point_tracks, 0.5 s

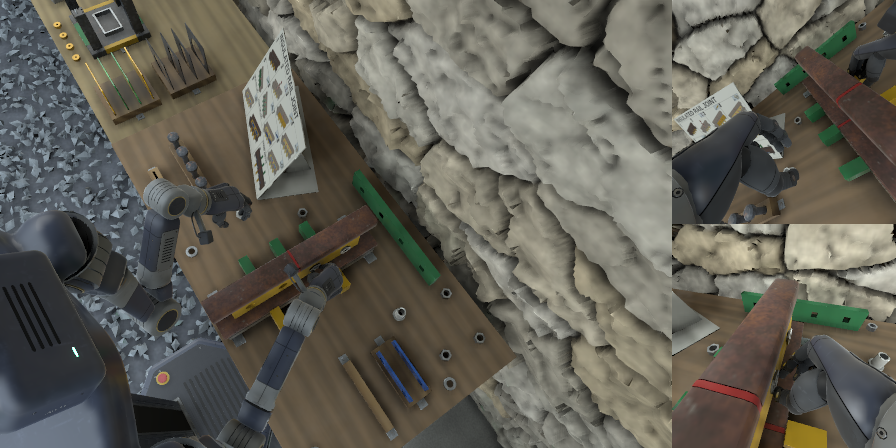R -50 125 1253, -32 -11 94, 87 -43 25, 4, tips 13 33 124, 15 61 125, 7 44 74, -10 40 66, -22 39 60. L -255 -12 1148, -6 40 91, -83 49 -27, 32, tips 15 -23 124, 23 -70 125, 7 -71 125, -10 -40 66, -21 -39 59. Base. Camera 1286, 7 -40 -91
0: (330.3, 278.9, 1.140)
1: (312.7, 271.0, 1.250)
2: (320.4, 267.0, 1.256)
3: (0.013, 0.033, 0.124)
4: (0.015, 0.061, 0.125)
5: (0.007, 0.044, 0.074)
6: (-0.010, 0.040, 0.066)
7: (-0.022, 0.039, 0.060)
10: (225.5, 196.3, 1.039)
11: (223.7, 223.2, 1.141)
12: (242.2, 213.0, 1.155)
13: (0.015, -0.023, 0.124)
14: (0.023, -0.070, 0.125)
15: (0.007, -0.071, 0.125)
16: (-0.010, -0.040, 0.066)
17: (-0.021, -0.039, 0.059)
base: (0.000, 0.000, 0.000)

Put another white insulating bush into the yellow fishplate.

0: (351.5, 296.4, 1.121)
1: (328.4, 287.3, 1.229)
2: (344.0, 279.7, 1.240)
3: (0.015, 0.018, 0.125)
4: (0.015, 0.076, 0.126)
5: (0.006, 0.044, 0.074)
7: (-0.021, 0.039, 0.059)
10: (225.5, 196.1, 1.039)
11: (223.5, 223.0, 1.142)
12: (242.2, 212.8, 1.156)
13: (0.014, -0.022, 0.124)
